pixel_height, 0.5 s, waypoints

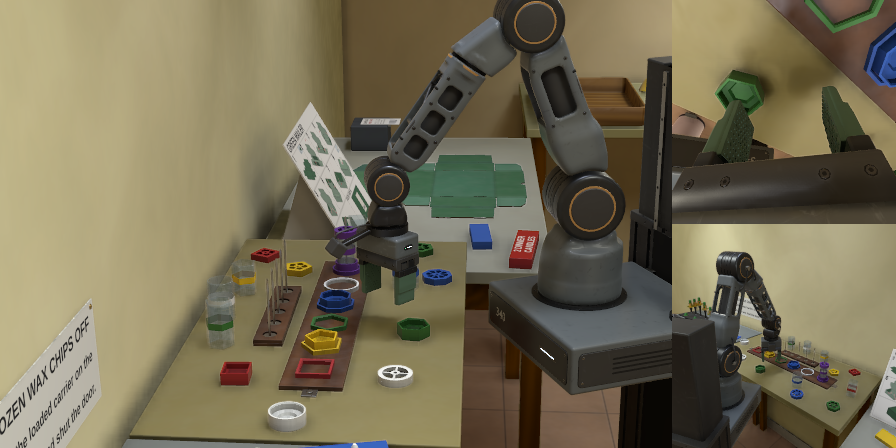R 67 690 1742, 0 100 0, -67 0 74, 67. Base. Camera 758, -1 31 95, 100 3 0

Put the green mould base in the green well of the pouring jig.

R412306051500495500500 B500500500
